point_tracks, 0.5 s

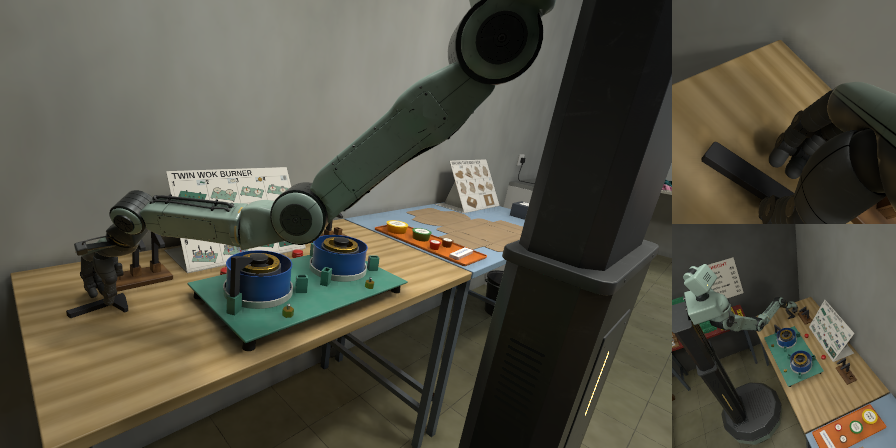R -538 160 881, -13 94 32, -80 -29 53, 30, tips 20 32 149, 31 80 150, 8 80 149, -13 48 79. Base. Camera 503, 10 -95 -30
0: (98.7, 244.5, 0.842)
1: (107.4, 296.5, 0.868)
2: (97.3, 288.1, 0.894)
3: (0.020, 0.032, 0.149)
4: (0.031, 0.080, 0.150)
5: (0.008, 0.080, 0.149)
6: (-0.013, 0.048, 0.079)
base: (0.000, 0.000, 0.000)

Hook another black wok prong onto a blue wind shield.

0: (99.4, 251.0, 0.847)
1: (107.9, 302.5, 0.872)
2: (97.9, 294.1, 0.899)
